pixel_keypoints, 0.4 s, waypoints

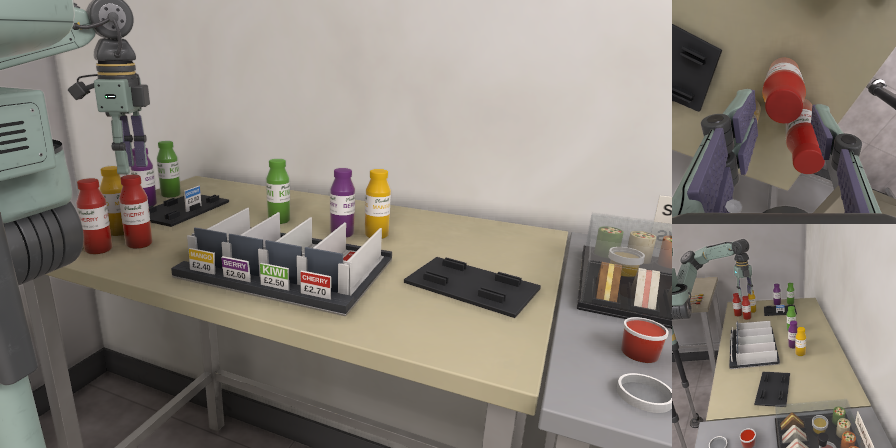R -383 -117 965, -1 94 35, 1 35 -94, 47. Base. Camera 1241, 1 -94 -34

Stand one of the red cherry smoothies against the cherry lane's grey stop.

R286329510299421501292432518 B500500500
